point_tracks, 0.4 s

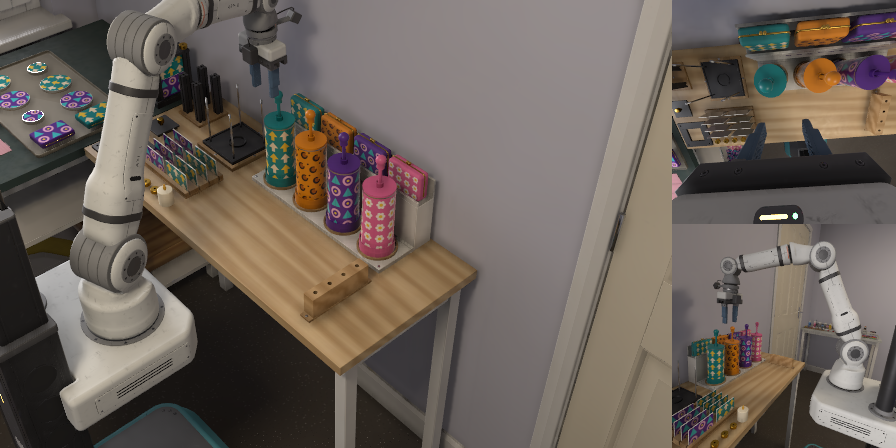R -158 -308 1933, 1 75 66, 68 48 -56, 51. Base. Camera 1359, 0 -75 -66
0: (260.9, 37.3, 1.854)
1: (254.3, 79.0, 1.953)
2: (274.4, 91.5, 1.913)
base: (0.000, 0.000, 0.000)

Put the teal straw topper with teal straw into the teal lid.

0: (245.0, 45.5, 1.791)
1: (237.7, 87.4, 1.893)
2: (260.7, 102.2, 1.848)
